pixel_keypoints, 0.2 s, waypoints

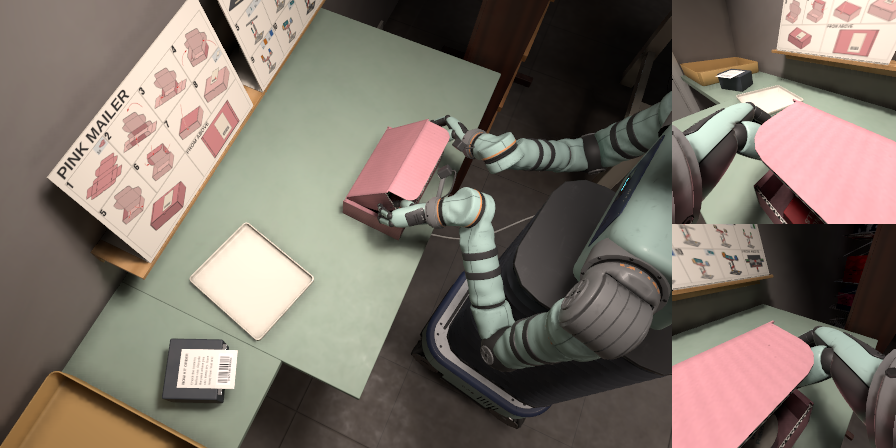R 212 -202 1251, -73 22 65, 7 -92 39, 0, tips 16 36 102, 20 50 105, 3 45 103. L 110 -39 1179, -41 -27 87, 83 -50 24, 0, tips 17 -36 103, 18 -48 106, 4 -44 105. Base. Camera 1178, 1 -40 -92

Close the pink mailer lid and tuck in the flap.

R634349512589382511589371511t496519490i497481492m500498499 L577501511553476511546483511t498483492i498517493m500505498 B500500500
